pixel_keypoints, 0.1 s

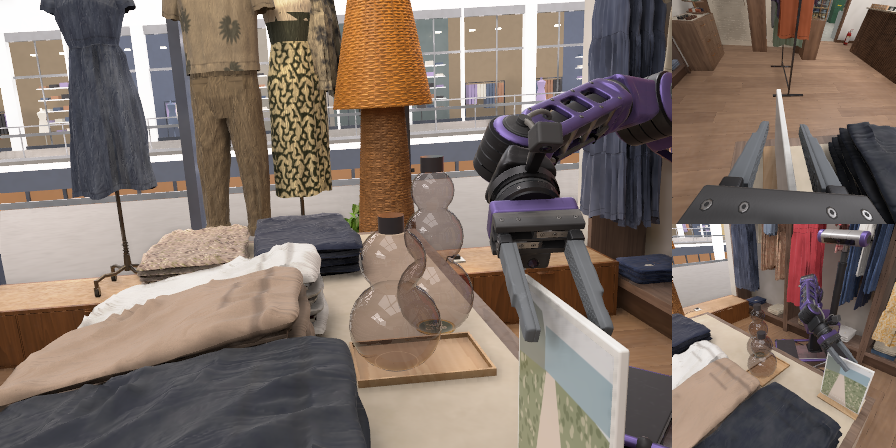R 187 81 449, -4 67 -74, -99 5 10, 44. Camera 401, -6 -97 -22

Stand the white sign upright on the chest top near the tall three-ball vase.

R695505497768653496687656496
